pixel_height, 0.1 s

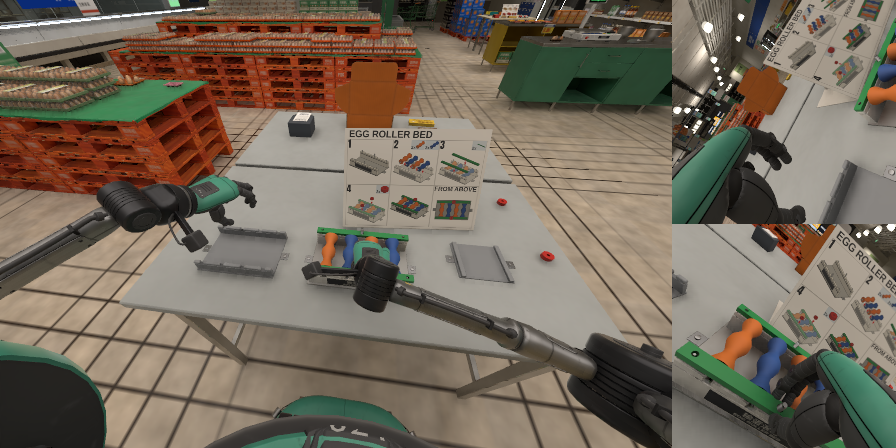R 53 473 296, -1 99 14, 13 -13 98, 13, tips 15 32 124, 23 60 126, 6 60 125, -10 42 56, -22 41 51. L -237 367 399, -2 91 42, -61 32 -72, 49, tips 15 -15 124, 24 -78 125, 6 -79 125, -10 -41 66, -21 -39 60. Base. Camera 540, -1 72 70, 100 1 0

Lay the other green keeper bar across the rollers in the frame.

R358271065500500500487t502518494i498490497m500491496r500500501l501499501 L239211173500500500501t500500500i500501500m500500500r500500500l500500499 B500500500
